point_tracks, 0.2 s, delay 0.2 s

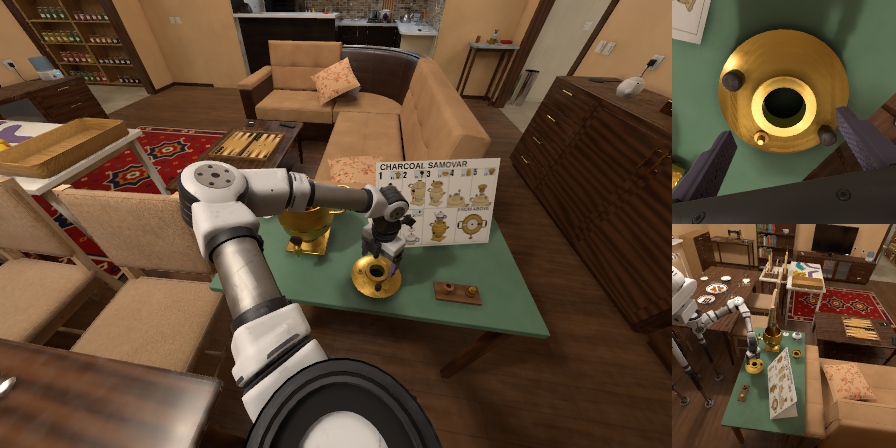R 126 113 695, 0 71 70, 67 52 -53, 94. Base. Camera 660, 0 -70 -71
0: (383.0, 233.3, 0.611)
1: (363.2, 249.6, 0.725)
2: (392.3, 272.8, 0.664)
base: (0.000, 0.000, 0.000)

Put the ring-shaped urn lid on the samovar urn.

0: (383.5, 234.3, 0.613)
1: (363.5, 250.3, 0.727)
2: (393.0, 273.2, 0.667)
